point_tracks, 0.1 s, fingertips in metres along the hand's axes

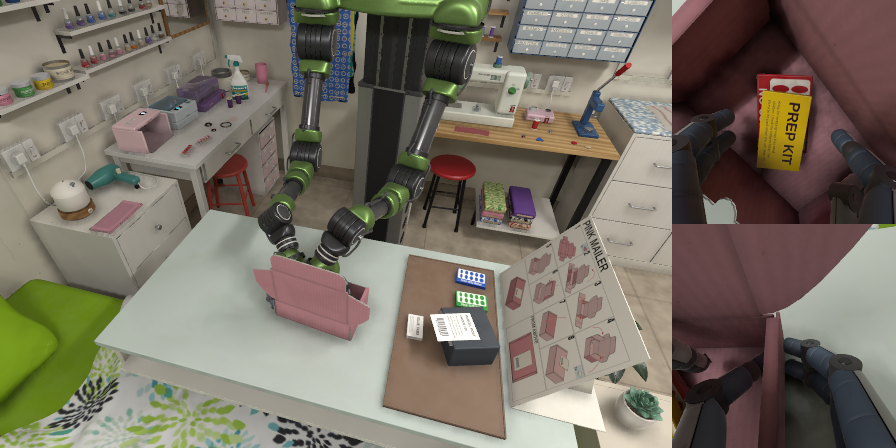R -157 216 1038, -23 97 -9, -95 -21 23, 6, tips 0 -16 144, 12 7 147, -12 7 145. L -31 212 1027, 3 84 53, -92 23 -31, 94, tips 0 56 146, 12 -56 147, -12 -55 147. Base. Camera 1156, 2 -78 -63
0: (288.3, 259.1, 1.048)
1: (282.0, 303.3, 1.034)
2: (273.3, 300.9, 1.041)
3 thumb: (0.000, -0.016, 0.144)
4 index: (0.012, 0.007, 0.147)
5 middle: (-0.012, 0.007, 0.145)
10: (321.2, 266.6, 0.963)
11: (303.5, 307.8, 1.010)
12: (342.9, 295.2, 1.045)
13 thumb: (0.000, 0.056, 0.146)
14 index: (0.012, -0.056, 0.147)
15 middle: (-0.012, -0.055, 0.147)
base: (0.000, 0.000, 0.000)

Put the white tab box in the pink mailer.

0: (288.2, 259.6, 1.049)
1: (280.9, 303.5, 1.036)
2: (274.2, 301.6, 1.041)
3 thumb: (0.000, -0.012, 0.142)
4 index: (0.012, 0.000, 0.144)
5 middle: (-0.012, 0.006, 0.145)
10: (321.0, 264.9, 0.958)
11: (303.1, 306.4, 1.004)
12: (343.0, 293.7, 1.040)
13 thumb: (0.000, 0.057, 0.145)
14 index: (0.012, -0.056, 0.146)
15 middle: (-0.012, -0.056, 0.146)
